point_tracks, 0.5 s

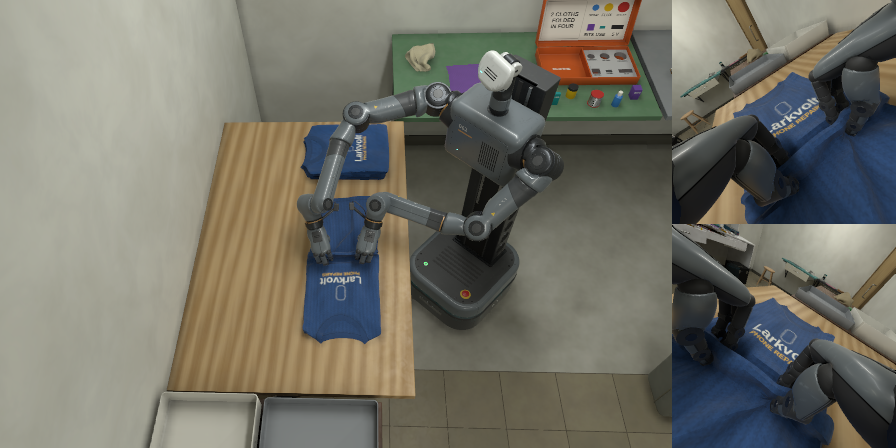R -25 122 2048, 22 58 78, 9 79 -61, 8, tips 17 29 125, 24 50 125, 6 57 125, -13 52 122. L 85 119 2044, -13 57 81, 18 -79 59, 11, tips 17 -24 124, 24 -50 125, 6 -53 125, -13 -48 121. Base. Camera 1758, -5 -58 -81
0: (320.3, 238.0, 1.954)
1: (327.8, 253.3, 2.057)
2: (328.5, 259.6, 2.040)
3: (0.017, 0.029, 0.125)
4: (0.024, 0.050, 0.125)
5: (0.006, 0.057, 0.125)
6: (-0.013, 0.052, 0.122)
10: (364.1, 237.4, 1.947)
11: (359.0, 252.1, 2.054)
12: (357.7, 259.1, 2.035)
13: (0.017, -0.024, 0.124)
14: (0.024, -0.050, 0.125)
15: (0.006, -0.053, 0.125)
16: (-0.013, -0.048, 0.121)
base: (0.000, 0.000, 0.000)

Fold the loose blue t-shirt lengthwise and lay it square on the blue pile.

0: (320.1, 238.7, 1.961)
1: (327.8, 254.5, 2.061)
2: (328.3, 259.0, 2.049)
3: (0.021, 0.064, 0.111)
4: (0.023, 0.032, 0.116)
5: (0.006, 0.048, 0.120)
6: (-0.012, 0.045, 0.119)
10: (363.8, 238.2, 1.951)
11: (358.7, 254.0, 2.054)
12: (357.9, 258.5, 2.043)
13: (0.020, -0.059, 0.112)
14: (0.023, -0.031, 0.116)
15: (0.006, -0.044, 0.120)
16: (-0.012, -0.049, 0.121)
base: (0.000, 0.000, -0.001)
